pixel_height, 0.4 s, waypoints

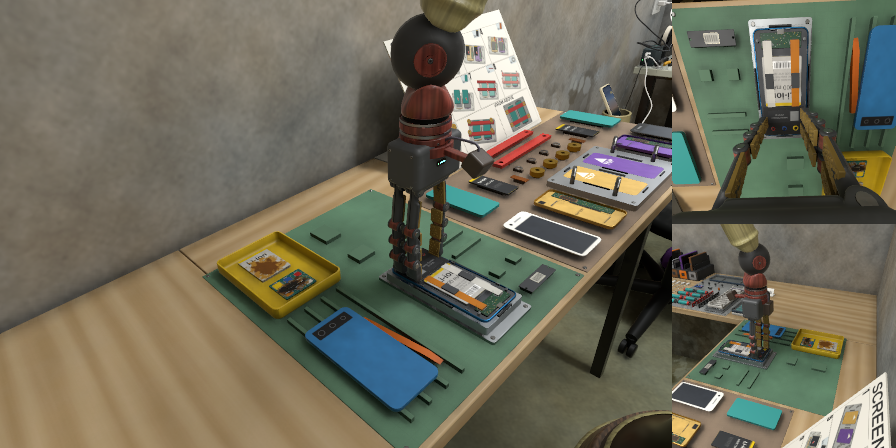R 91 390 540, -1 100 0, -74 0 -67, 53. Camera 437, -5 52 85, 100 9 0

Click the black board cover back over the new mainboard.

R420251049499500500499
